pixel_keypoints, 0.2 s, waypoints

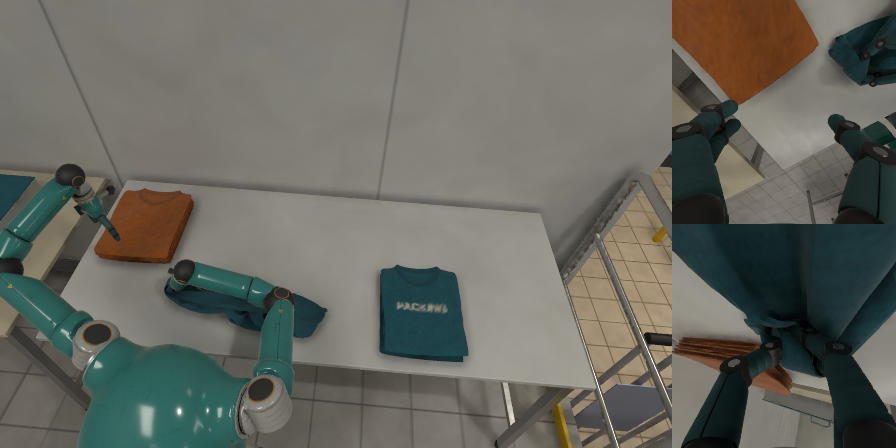R -549 196 1521, -41 23 88, -35 85 -38, 0, tips 0 -1 144, 12 10 149, -12 19 144. L -739 9 1406, 1 60 80, 74 53 -41, 100, tips 0 59 145, 12 -58 147, -12 -58 147. Base. Camera 1332, 4 -67 -74

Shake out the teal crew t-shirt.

R346576500347569506338595494t500467502i500521498m500514503 L254467500282519499261487501t500500500i500500500m500500500
